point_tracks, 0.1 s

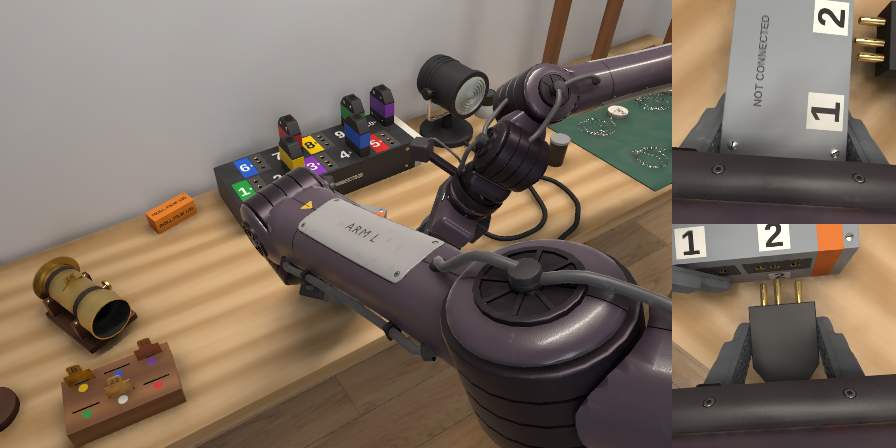R 114 36 783, -43 55 72, 33 -64 69, 51. L 5 73 781, 23 24 94, 95 18 -27, 75. Camera 600, -5 -74 -67
0: (464.6, 199.7, 0.697)
1: (408.7, 265.7, 0.758)
2: (420.2, 232.2, 0.807)
10: (316.2, 259.5, 0.668)
11: (370.3, 281.1, 0.768)
12: (307.2, 267.7, 0.794)

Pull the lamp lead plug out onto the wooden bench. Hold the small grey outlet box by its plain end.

0: (468.3, 209.2, 0.694)
1: (411.6, 269.7, 0.762)
2: (423.8, 241.0, 0.803)
10: (317.0, 259.2, 0.668)
11: (367.4, 280.6, 0.769)
12: (311.2, 268.4, 0.793)
